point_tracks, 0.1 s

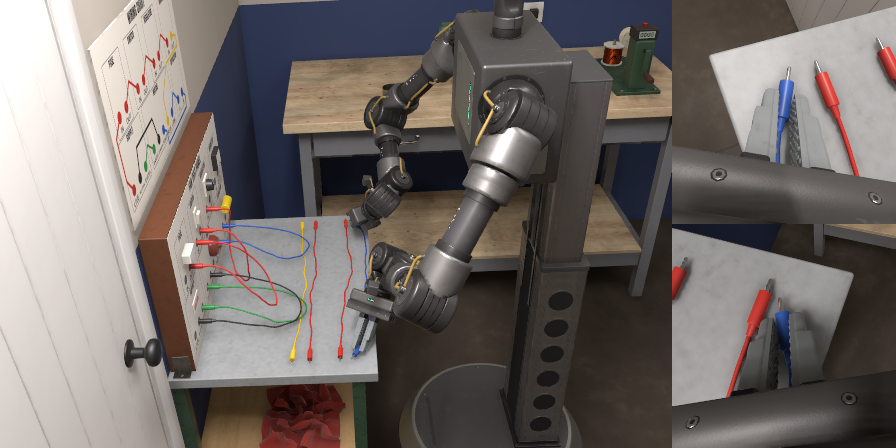R 60 -5 2040, -33 28 90, 86 -31 41, 11. L 55 281 1598, -33 94 -11, -86 -25 45, 11. Base. Camera 1128, -5 -84 -54
0: (370.5, 209.1, 1.932)
1: (350.9, 222.8, 2.034)
2: (359.7, 219.6, 2.046)
10: (375.6, 295.1, 1.611)
11: (353.1, 342.1, 1.605)
12: (364.6, 346.5, 1.591)
base: (0.000, 0.000, 0.000)

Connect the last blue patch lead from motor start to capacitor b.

0: (368.9, 201.7, 1.918)
1: (348.8, 216.1, 2.019)
2: (354.3, 213.8, 2.028)
10: (373.6, 280.1, 1.613)
11: (350.4, 326.2, 1.613)
12: (357.4, 329.5, 1.602)
